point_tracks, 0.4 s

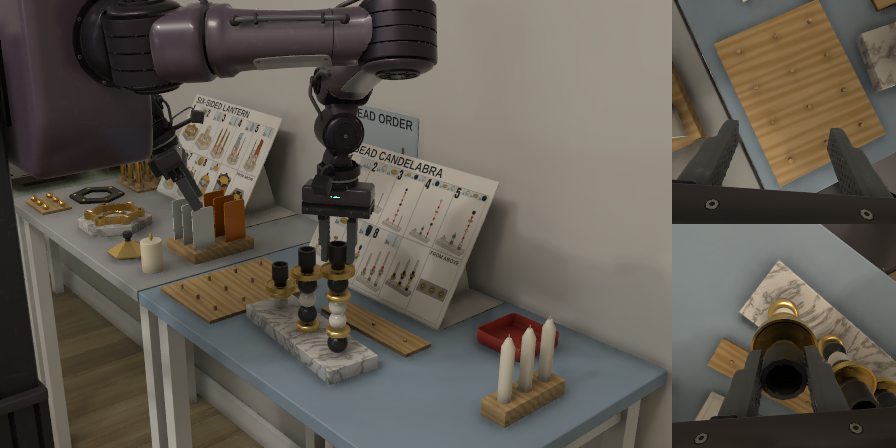R 3 50 1335, -1 94 34, -98 -8 20, 31. L -285 -53 1647, 44 82 37, 16 33 -93, 70. Base. Camera 709, 0 -94 -34
0: (337.5, 183.5, 1.294)
1: (352.3, 254.5, 1.329)
2: (321.9, 251.8, 1.340)
10: (164.3, 146.7, 1.603)
11: (194.7, 204.0, 1.605)
12: (194.7, 190.6, 1.689)
base: (0.000, 0.000, 0.000)

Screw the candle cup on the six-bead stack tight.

0: (337.5, 183.2, 1.294)
1: (343.1, 257.1, 1.317)
2: (331.4, 248.7, 1.352)
10: (164.5, 146.5, 1.603)
11: (194.9, 203.8, 1.605)
12: (194.9, 190.4, 1.689)
